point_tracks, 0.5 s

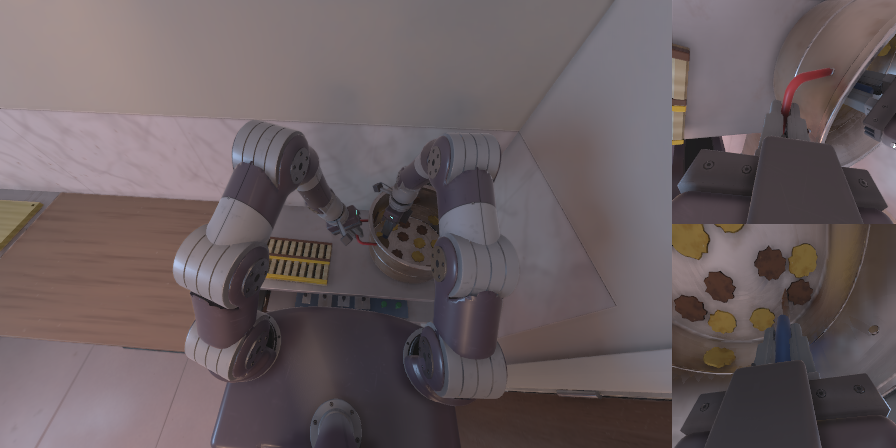R 180 18 830, -12 63 76, -56 59 -58, 18. L 71 30 781, 50 42 76, 86 -35 -37, 9. Base. Camera 1616, 0 -55 -84
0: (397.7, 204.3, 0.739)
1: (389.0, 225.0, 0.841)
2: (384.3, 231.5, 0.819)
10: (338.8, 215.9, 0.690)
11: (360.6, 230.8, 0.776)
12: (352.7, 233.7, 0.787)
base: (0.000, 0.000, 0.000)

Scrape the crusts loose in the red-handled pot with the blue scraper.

0: (400.3, 196.9, 0.732)
1: (390.5, 220.6, 0.829)
2: (389.2, 224.5, 0.816)
10: (338.8, 215.9, 0.690)
11: (359.4, 231.2, 0.777)
12: (354.0, 233.2, 0.785)
